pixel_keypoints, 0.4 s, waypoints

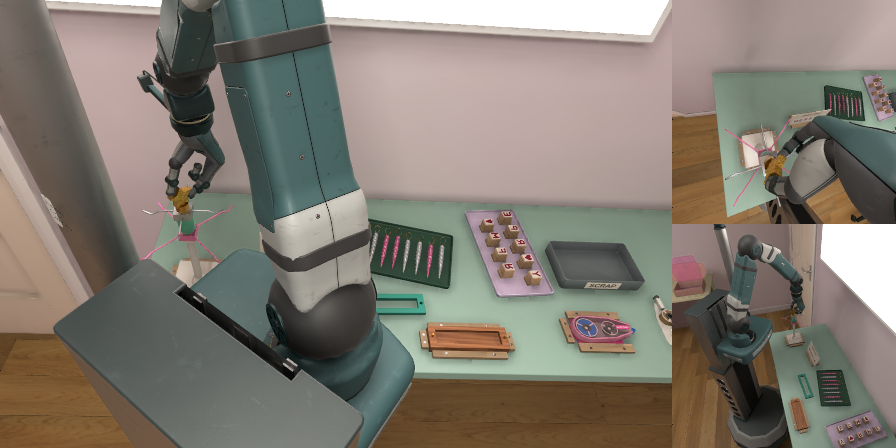R -271 -59 849, -52 80 30, 59 8 81, 17, tips 15 25 124, 18 68 125, 6 45 63. Base. Camera 872, 6 -69 -72

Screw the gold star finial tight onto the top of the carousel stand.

R380395451342447509352457484t507534487i503466486m500500501 B500500500
